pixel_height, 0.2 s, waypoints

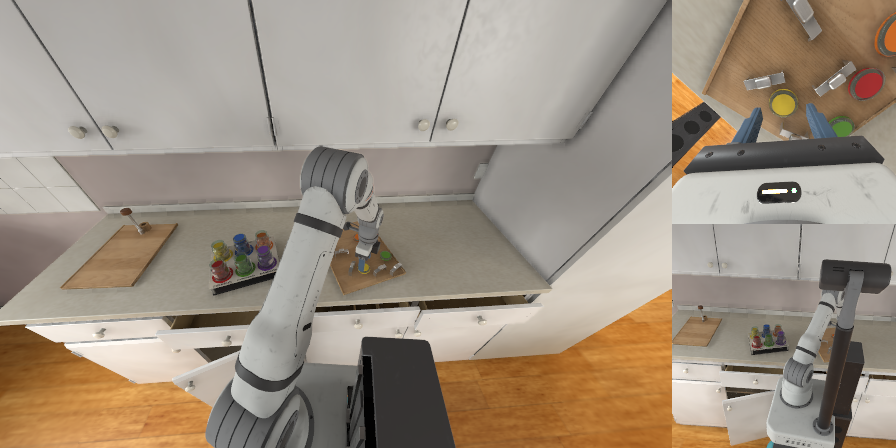R 112 682 564, 0 100 -1, 44 1 90, 63. Base. Head -87 41. Camera 742, 0 65 76, 100 0 0

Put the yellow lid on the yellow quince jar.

R363264043 B500500500
